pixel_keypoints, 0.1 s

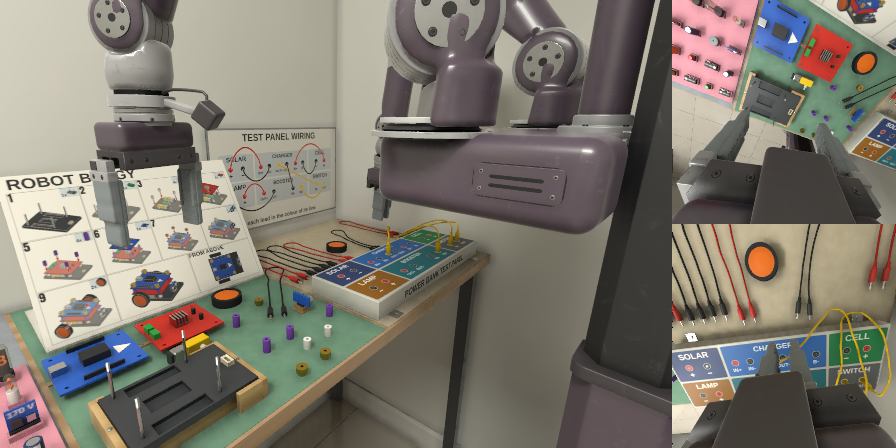R 118 -26 950, -8 94 34, 61 -22 76, 19. L -222 0 454, -1 96 28, 47 -24 85, 94. Base. Camera 358, 1 -96 -27

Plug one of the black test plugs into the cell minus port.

R544417552537484548544480546 L310351500
